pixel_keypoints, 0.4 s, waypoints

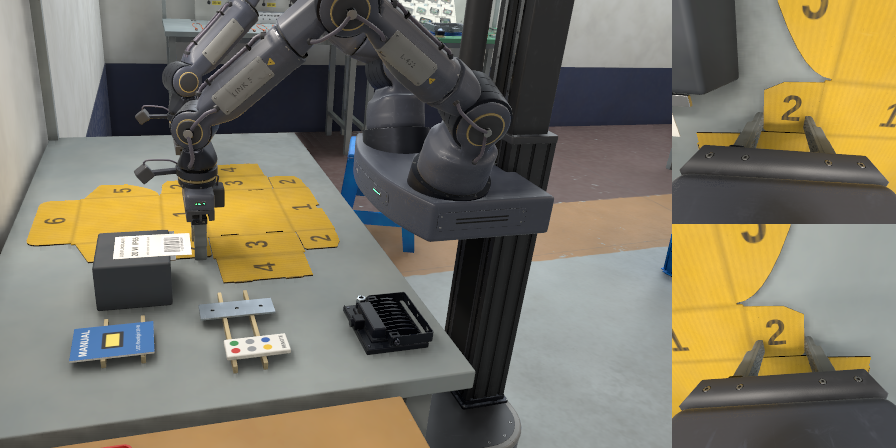R -336 -99 1404, -4 93 37, -28 -37 89, 58. L -246 35 1119, -7 89 46, -27 -46 84, 58. Base. Camera 523, 6 -91 -41

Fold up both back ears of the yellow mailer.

R349337486352424486350411483 L360410497360489496364517501 B500500500
